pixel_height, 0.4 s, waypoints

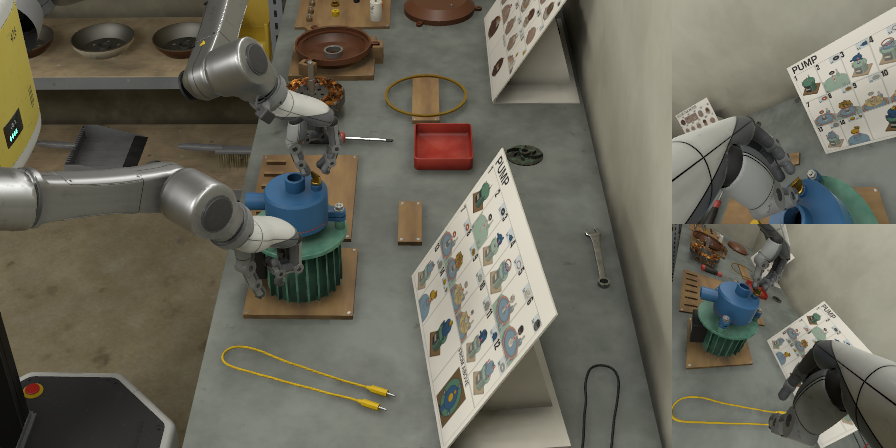R -139 1021 1251, 0 100 0, 75 0 66, 9, tips 16 32 134, 17 69 136, 7 47 81, -11 44 71. L -77 1001 1529, 0 100 -1, -90 -1 -43, 15, tips 16 -35 134, 26 -66 135, 7 -66 135, -11 -44 71. Base. Camera 1246, -2 59 81, 100 4 0

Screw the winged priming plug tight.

R269281225500500500499t500500500i500500500m500500500r500500499 L314169236501498500493t501495500i500505500m500505500r500500499 B500500500
